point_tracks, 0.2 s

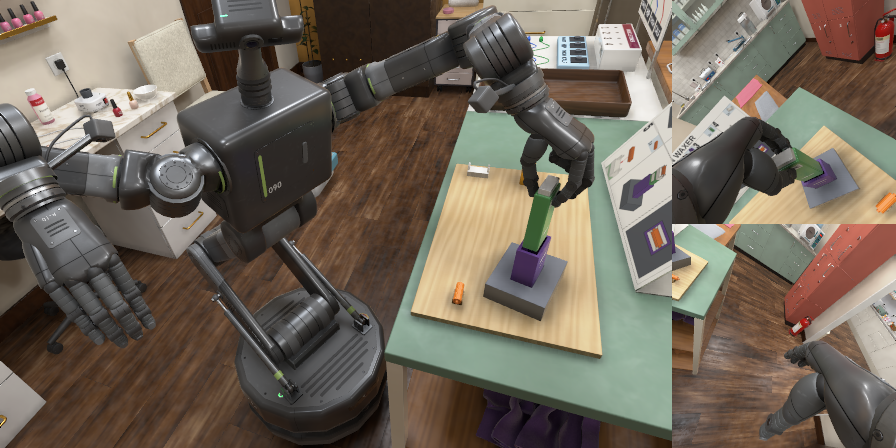R -266 93 523, 12 76 64, 70 39 -59, 96, tips 15 -12 123, 21 106 124, 4 106 125, -13 107 122, -28 104 102. L 319 -47 630, 12 77 63, -81 -29 50, 19, tips 15 -28 124, 25 -61 126, 6 -63 125, -10 -43 56, -22 -42 51. Base. Camera 1466, -11 -76 -64
0: (71.8, 224.5, 0.446)
1: (104.0, 275.9, 0.557)
2: (141.5, 322.4, 0.488)
3: (0.015, -0.012, 0.123)
4: (0.021, 0.106, 0.124)
5: (0.004, 0.106, 0.125)
6: (-0.013, 0.107, 0.122)
7: (-0.028, 0.104, 0.102)
10: (565.7, 117.2, 0.554)
11: (534.0, 188.3, 0.639)
12: (561.5, 194.7, 0.620)
13: (0.015, -0.028, 0.124)
14: (0.025, -0.061, 0.126)
15: (0.006, -0.063, 0.125)
16: (-0.010, -0.043, 0.056)
17: (-0.022, -0.042, 0.051)
base: (0.000, 0.000, 0.000)

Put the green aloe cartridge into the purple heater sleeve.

0: (72.2, 224.3, 0.446)
1: (104.2, 275.8, 0.557)
2: (141.7, 322.3, 0.488)
10: (565.5, 120.1, 0.556)
11: (538.9, 191.8, 0.638)
12: (556.1, 195.8, 0.625)
13: (0.018, -0.051, 0.117)
14: (0.022, -0.048, 0.122)
15: (0.006, -0.053, 0.121)
17: (-0.021, -0.041, 0.051)
